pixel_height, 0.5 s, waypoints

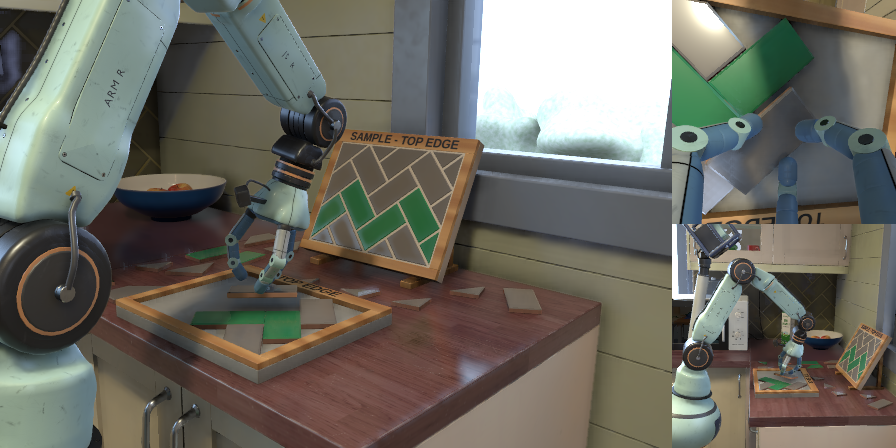R -117 291 912, -34 93 -13, -41 -2 91, 37, tips 0 -30 146, 17 10 144, -24 18 146. Base. Camera 359, 0 22 98, 100 -1 0

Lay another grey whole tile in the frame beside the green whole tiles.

R255286054500500500486t500507498i500500500m507491497 B499500500
